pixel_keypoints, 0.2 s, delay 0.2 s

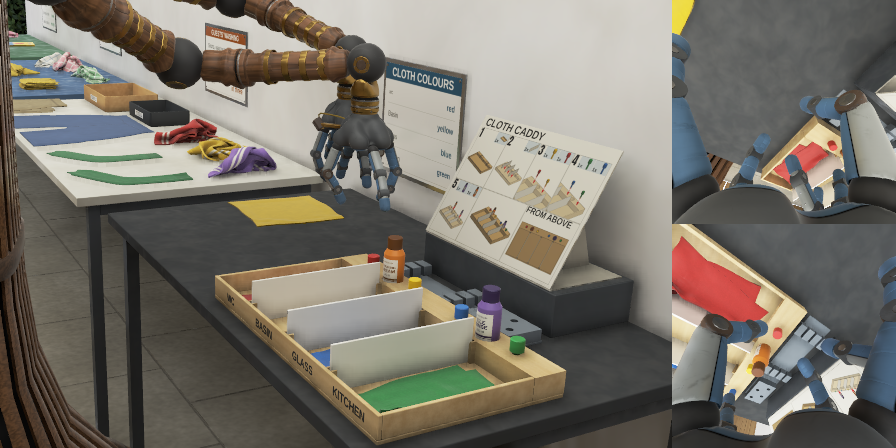R 55 -62 1953, -3 96 28, 95 -6 31, 69, tips 0 -45 179, 141 0 160, 0 45 179, -139 0 161. L 24 -117 2137, -4 96 29, 95 -6 31, 70, tips 0 44 179, 140 0 161, 0 -45 179, -139 0 161. Base. Camera 1521, 3 -96 -29

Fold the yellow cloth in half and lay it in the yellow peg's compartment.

R526374500505457500543454500t500499500i500500500m500501500r499500499 L511350500528423500490425499t500500500i501500499m500500500r499500499 B467604558
